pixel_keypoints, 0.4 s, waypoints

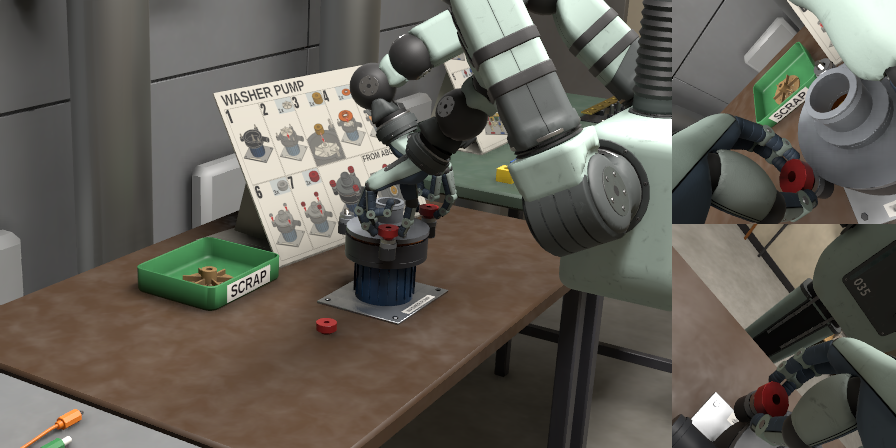R 140 -25 1699, -3 95 32, 85 19 -49, 27, tips 13 20 105, 20 59 105, 5 59 105, -8 33 55. L 75 6 1598, -2 95 31, 97 10 -24, 26, tips 13 -20 105, 20 -58 106, 6 -59 105, -9 -34 55. Base. Camera 643, 3 -95 -32

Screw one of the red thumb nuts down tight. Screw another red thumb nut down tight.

R596360501586470501597477500t501507498i499496499m500496498r500501499 L553382499559507497543501501t501489497i499507498m499506498r500500498 B501500500
